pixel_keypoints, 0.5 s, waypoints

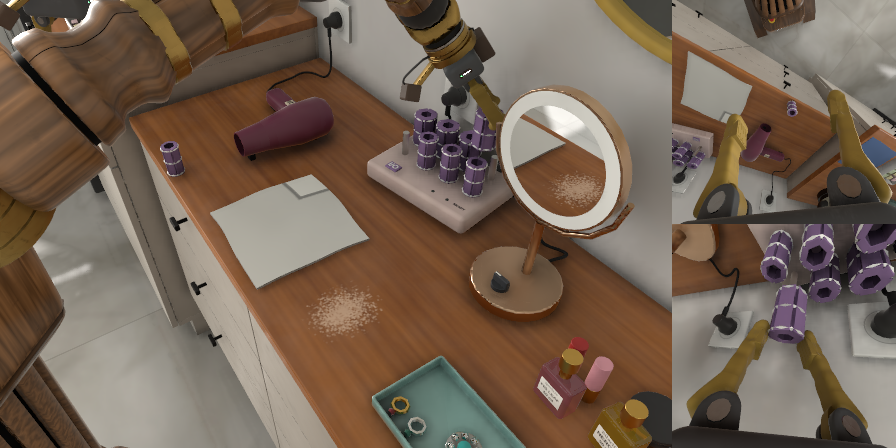R 236 -174 831, 61 57 56, -4 -68 74, 37. L -346 -209 767, 4 73 68, -97 -13 19, 100. Camera 622, -4 -73 -68

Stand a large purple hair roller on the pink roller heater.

R629247510668339525664329492 L221147500
